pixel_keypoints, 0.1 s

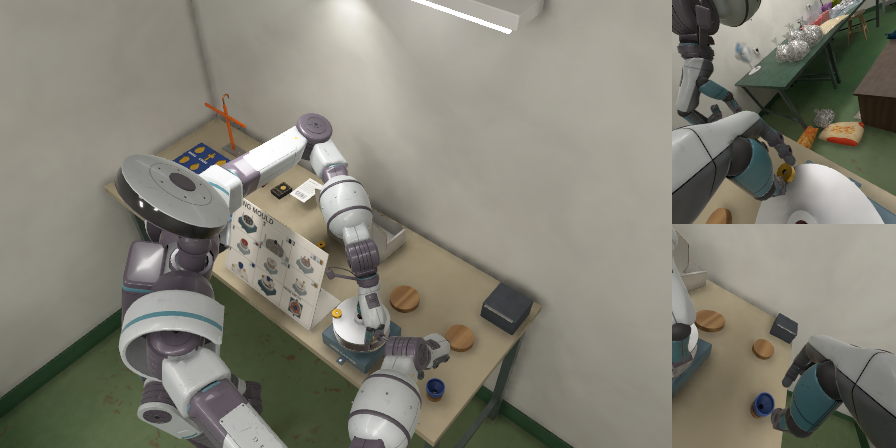R 252 391 1626, 4 69 72, 78 -48 41, 22, tips 21 29 153, 22 88 155, 9 54 93. L 101 325 1756, 4 69 73, -33 -68 66, 2, tips 7 -42 153, 37 -74 156, 9 -56 87. Base. Camera 2440, -4 -69 -72

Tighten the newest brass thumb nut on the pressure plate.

R594676500t500500500i500499500m500500500 L533628500533660499534665502t497499500i504500500m500500500
